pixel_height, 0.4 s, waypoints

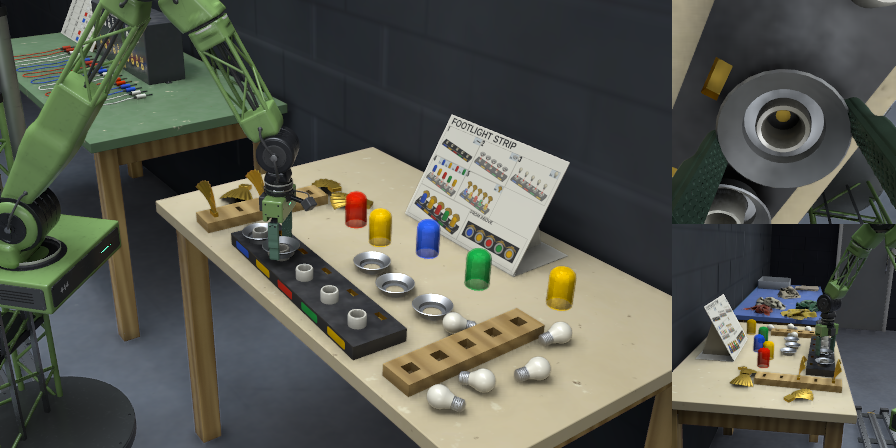R -127 898 1701, 0 100 0, -24 0 -97, 85. Base. Camera 959, 0 44 90, 100 0 0

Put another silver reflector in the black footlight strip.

R280249050500500500499 B500500500
